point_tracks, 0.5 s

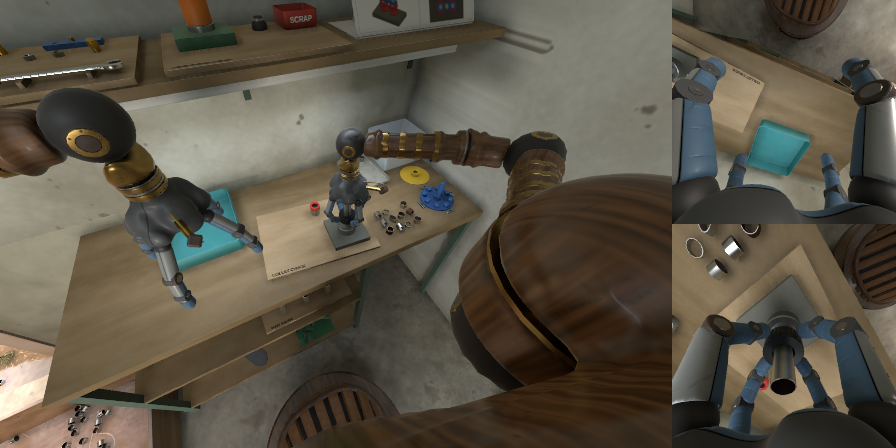R 40 -34 859, 0 64 77, -87 38 -31, 60, tips 0 -40 177, 40 0 178, -1 40 178, -40 0 178. L -278 54 511, 4 60 80, 4 80 -60, 195, tips 0 110 179, 110 0 179, 0 -110 179, -110 0 179. Camera 757, 0 -63 -77
0: (347.6, 188.4, 0.766)
1: (355.8, 209.5, 0.872)
2: (336.4, 217.8, 0.847)
3: (0.000, -0.040, 0.177)
4: (0.040, 0.000, 0.178)
5: (-0.001, 0.040, 0.178)
6: (-0.040, 0.000, 0.178)
10: (170.7, 212.8, 0.415)
11: (187.5, 298.9, 0.446)
12: (216.7, 209.7, 0.575)
13: (0.000, 0.110, 0.179)
14: (0.110, 0.000, 0.179)
15: (0.000, -0.110, 0.179)
16: (-0.110, 0.000, 0.179)

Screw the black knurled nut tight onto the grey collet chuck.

0: (347.5, 188.3, 0.766)
1: (347.0, 204.8, 0.886)
2: (345.4, 222.8, 0.832)
3: (0.000, -0.042, 0.178)
4: (0.043, 0.000, 0.178)
5: (0.000, 0.043, 0.179)
6: (-0.043, 0.000, 0.178)
10: (170.5, 212.9, 0.415)
11: (187.4, 298.9, 0.446)
12: (216.6, 209.7, 0.575)
